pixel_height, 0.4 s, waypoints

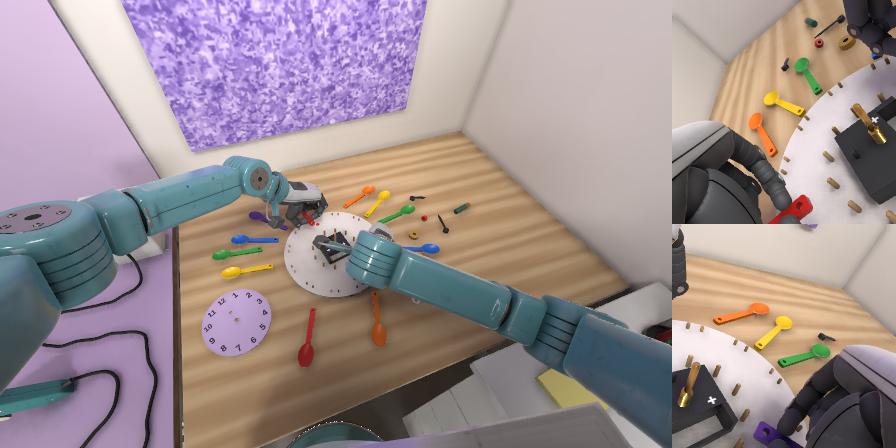R 64 541 350, -18 97 15, 54 -3 84, 1, tips 18 34 106, 19 56 108, 6 45 64. L -64 539 448, 2 100 1, -78 2 -63, 1, tips 18 -35 106, 20 -56 108, 6 -45 63. Base. Head -9 51. Camera 578, 0 78 63, 100 0 0

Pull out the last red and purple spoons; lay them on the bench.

R387262038500500500499t500504498i501495497m500500500 L267214039500462500499t500493496i500507496m500500500 B500500500
